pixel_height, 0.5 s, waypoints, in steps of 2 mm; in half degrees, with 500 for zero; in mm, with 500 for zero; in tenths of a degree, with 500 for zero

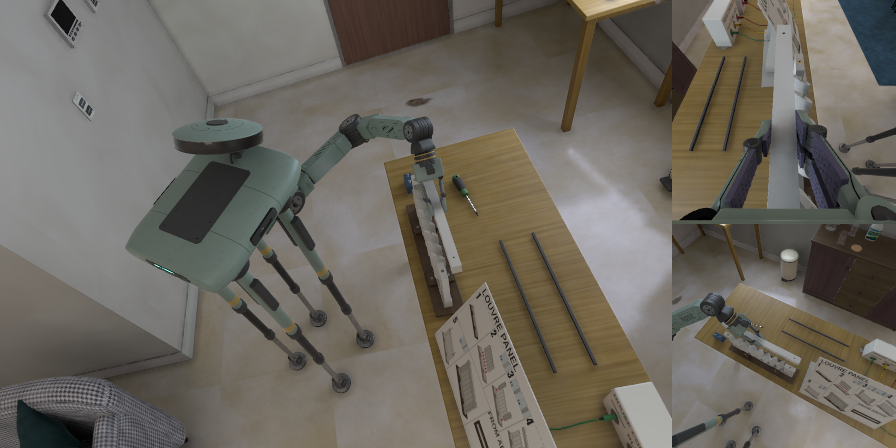R 28 1104 807, 9 71 -70, -99 1 -12, 27. Base. Camera 2170, -21 79 58, 97 26 0

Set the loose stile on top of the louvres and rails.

R427210530499500500473 B500500500
